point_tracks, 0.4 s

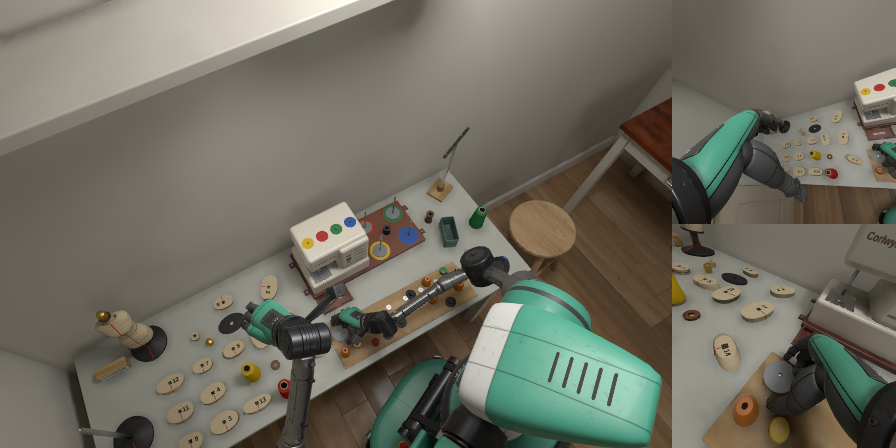R 16 365 1494, -28 67 69, -64 -67 38, 44, tips 15 6 124, 15 87 125, 6 44 74, -10 41 66, -21 39 60. L -113 211 904, 4 48 88, 79 53 -32, 96, tips 15 12 123, 21 -106 124, 4 -106 125, -13 -107 122, -28 -104 102. Base. Camera 1507, -4 -48 -88
0: (350.7, 312.4, 1.412)
1: (345.8, 338.4, 1.482)
2: (333.7, 324.1, 1.506)
3: (0.015, 0.006, 0.124)
4: (0.015, 0.087, 0.125)
5: (0.006, 0.044, 0.074)
6: (-0.010, 0.041, 0.066)
7: (-0.021, 0.039, 0.060)
10: (270.1, 307.8, 0.799)
11: (301.4, 343.6, 0.885)
12: (259.1, 309.3, 0.923)
13: (0.015, 0.012, 0.123)
14: (0.021, -0.106, 0.124)
15: (0.004, -0.106, 0.125)
16: (-0.013, -0.107, 0.122)
17: (-0.028, -0.104, 0.102)
base: (0.000, 0.000, 0.000)

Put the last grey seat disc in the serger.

0: (350.7, 312.4, 1.411)
1: (344.1, 336.4, 1.485)
2: (335.4, 326.1, 1.503)
3: (0.015, 0.019, 0.124)
4: (0.015, 0.073, 0.125)
7: (-0.021, 0.039, 0.059)
10: (270.1, 307.8, 0.799)
11: (301.4, 343.5, 0.886)
12: (259.1, 309.3, 0.923)
